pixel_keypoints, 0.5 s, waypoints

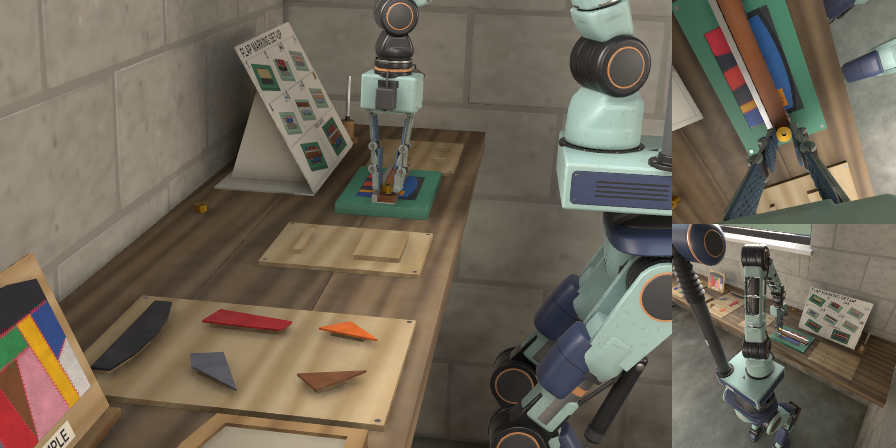R 90 -79 1835, -3 96 29, 95 11 -27, 23. Base. Camera 525, 2 -96 -30

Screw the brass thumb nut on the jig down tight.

R554329501547428502554432499 B500500500
